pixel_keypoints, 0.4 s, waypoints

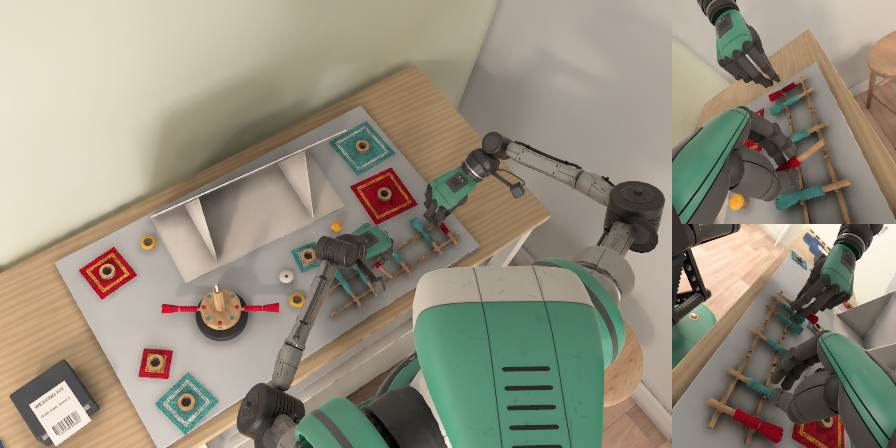R 240 -14 1595, -17 52 84, -82 40 -42, 2, tips 15 39 123, 24 56 125, 7 56 125, -10 40 65, -21 39 58. L 88 83 1531, 2 44 90, -72 63 -29, 8, tips 15 -34 125, 24 -57 125, 6 -56 126, -10 -42 56, -22 -42 51. Base. Camera 2261, 8 -47 -88

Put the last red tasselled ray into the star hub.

R628446511619483513604495506t500487501i499512501m500511501r500500502l500500501 L540520500535558501541550499t502482494i498508497m500509496r500501501l500500500 B500500500
